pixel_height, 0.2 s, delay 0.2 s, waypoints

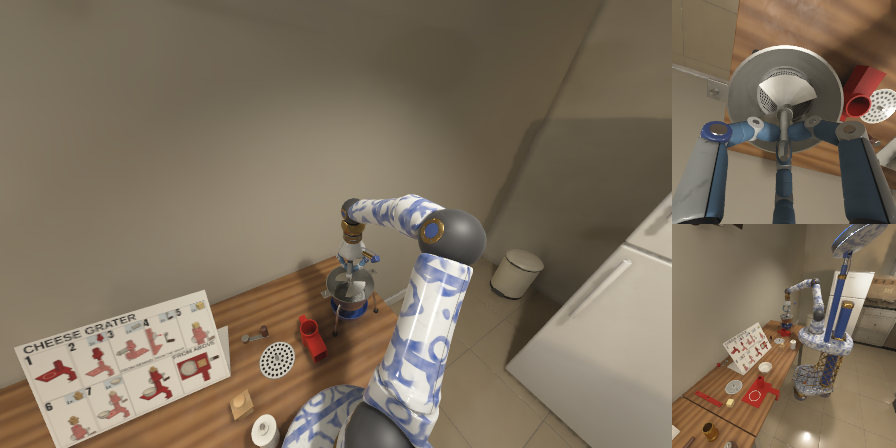R 52 592 554, 0 100 0, -94 0 -33, 9, tips 0 -13 132, 12 6 132, -9 6 132. Base. Camera 825, 0 57 82, 100 0 0

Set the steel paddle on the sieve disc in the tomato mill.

R349278194500500501491t500506497i493493494m507497495 B500500500
